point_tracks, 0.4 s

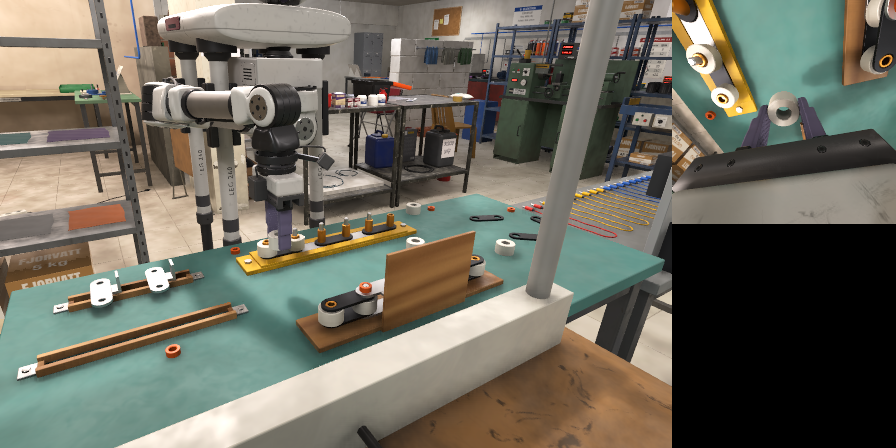R -100 24 718, -2 93 37, 51 33 -80, 39. Base. Camera 399, 2 -92 -38
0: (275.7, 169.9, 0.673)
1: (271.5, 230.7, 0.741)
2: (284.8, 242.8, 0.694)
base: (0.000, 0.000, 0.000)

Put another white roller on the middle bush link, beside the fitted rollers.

0: (304.2, 157.5, 0.761)
1: (299.5, 213.4, 0.826)
2: (310.6, 221.5, 0.788)
